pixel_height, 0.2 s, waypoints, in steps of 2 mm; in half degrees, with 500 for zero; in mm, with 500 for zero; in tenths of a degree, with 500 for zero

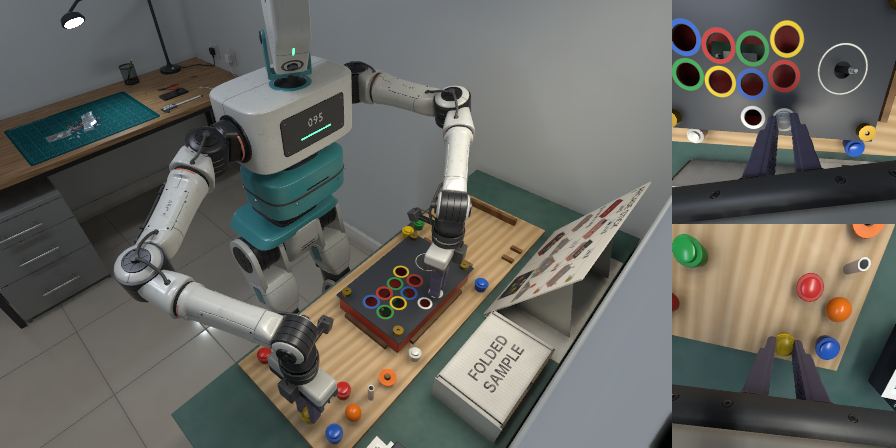R -88 829 361, 0 100 0, 77 0 -64, 23. L 216 795 637, 0 100 0, 53 0 85, 18. Base. Camera 1681, -3 67 74, 100 4 0

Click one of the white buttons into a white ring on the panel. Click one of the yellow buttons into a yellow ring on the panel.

R308410425500500500477 L435292433500500501483 B500500500
